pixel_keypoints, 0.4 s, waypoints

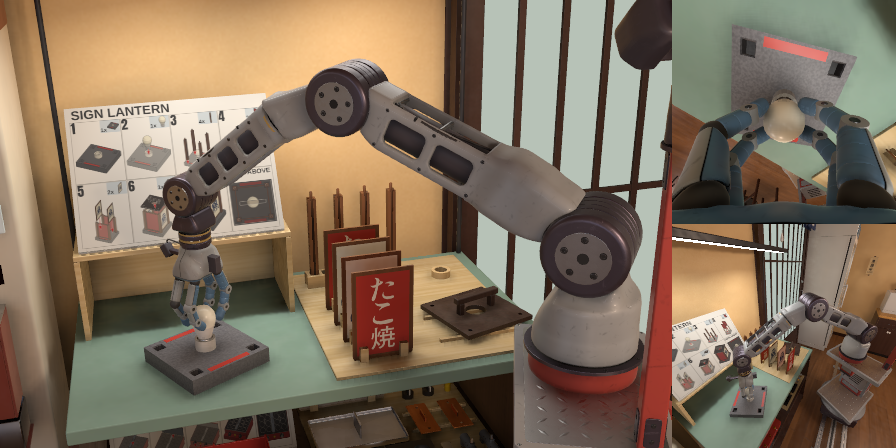R -255 177 1584, 3 94 35, 56 -31 77, 31, tips 19 -23 147, 18 23 146, -18 24 146, -18 -23 146. Base. Camera 1621, -3 -93 -36

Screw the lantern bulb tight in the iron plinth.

R361549500357644498377627501t500499500i500501500m500501500r500499500
